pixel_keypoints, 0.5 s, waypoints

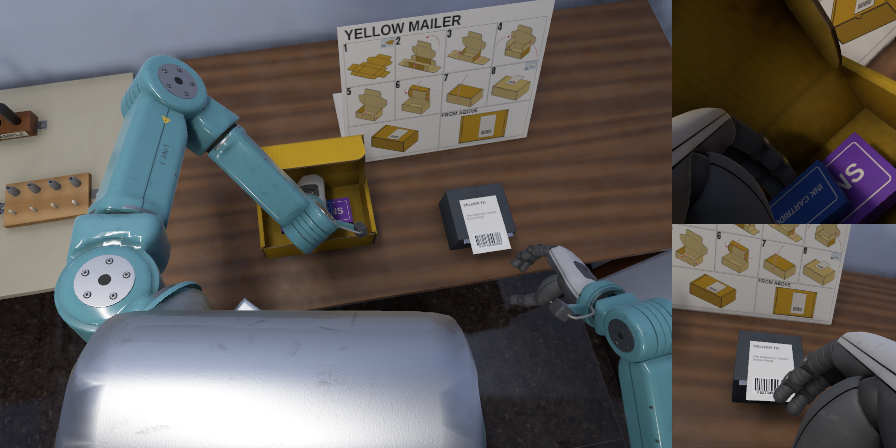R 303 94 778, -45 32 83, 27 -84 46, 48, tips 15 15 125, 21 79 125, 4 78 125. L -42 -31 967, -1 34 94, 14 93 -33, 37, tips 15 -18 125, 21 -69 125, 5 -70 125. Base. Camera 1736, 1 -34 -94

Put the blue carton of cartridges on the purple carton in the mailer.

R745557500679614498683554501t500500500i500500500m500500500 L476440500480497498477454501t500504500i500495500m500496500 B500500500
